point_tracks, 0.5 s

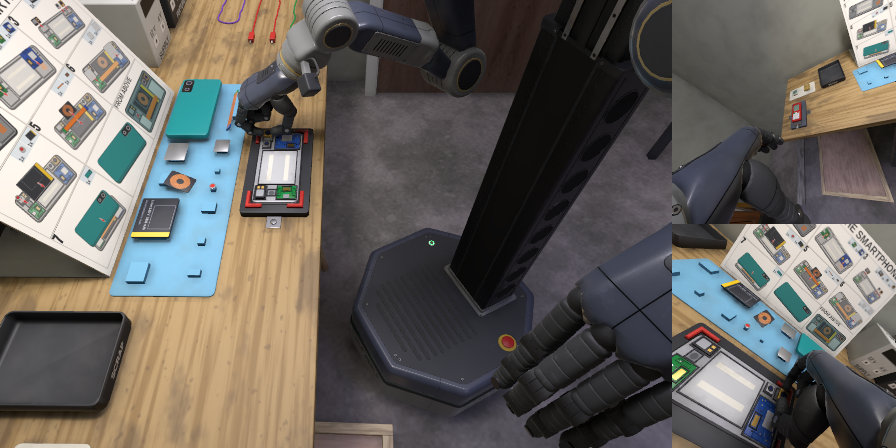R -122 -158 798, 0 59 80, -100 0 0, 4, tips 18 33 107, 18 58 108, 7 45 64, -10 42 58, -22 42 52. L 169 85 313, 1 59 81, 89 -37 26, 96, tips 15 12 123, 21 -106 124, 4 -106 125, -13 -107 122, -28 -104 102. Base. Camera 1420, -1 -59 -81
0: (257.1, 76.3, 0.702)
1: (273.3, 134.2, 0.798)
2: (259.9, 134.2, 0.798)
3: (0.018, 0.033, 0.107)
4: (0.018, 0.058, 0.108)
5: (0.007, 0.045, 0.064)
6: (-0.010, 0.042, 0.058)
7: (-0.022, 0.042, 0.052)
10: (683.7, 252.5, 0.216)
11: (637.1, 310.0, 0.328)
12: (511.5, 383.0, 0.298)
13: (0.015, 0.012, 0.123)
14: (0.021, -0.106, 0.124)
15: (0.004, -0.106, 0.125)
16: (-0.013, -0.107, 0.122)
17: (-0.028, -0.104, 0.102)
base: (0.000, 0.000, 0.000)

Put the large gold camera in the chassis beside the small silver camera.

0: (256.3, 80.3, 0.707)
1: (272.3, 137.1, 0.803)
2: (261.2, 137.1, 0.804)
3: (0.018, 0.034, 0.105)
4: (0.019, 0.053, 0.106)
7: (-0.021, 0.041, 0.053)
10: (684.2, 252.3, 0.216)
11: (637.4, 310.2, 0.328)
12: (511.9, 383.0, 0.298)
